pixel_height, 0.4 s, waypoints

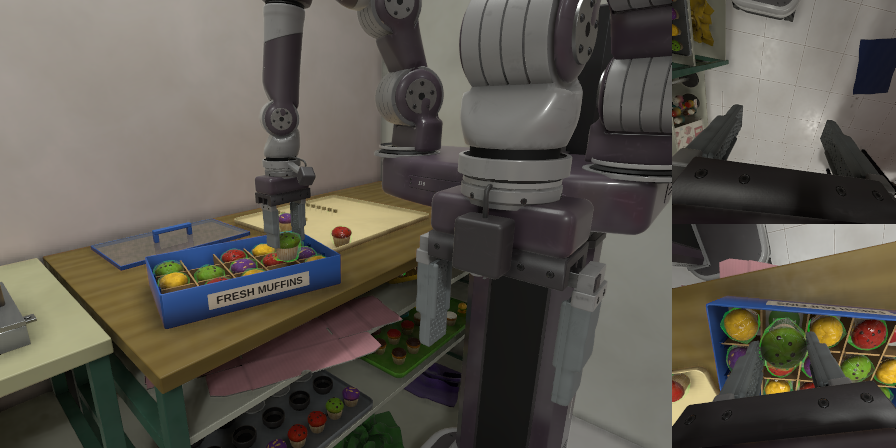R -101 247 755, 1 100 0, -70 0 -72, 51. L 119 185 277, 0 100 0, 72 0 -70, 94. Base. Camera 358, 0 28 96, 100 2 0

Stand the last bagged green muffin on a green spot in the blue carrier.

R286253076500500500497 L491349173 B500500500
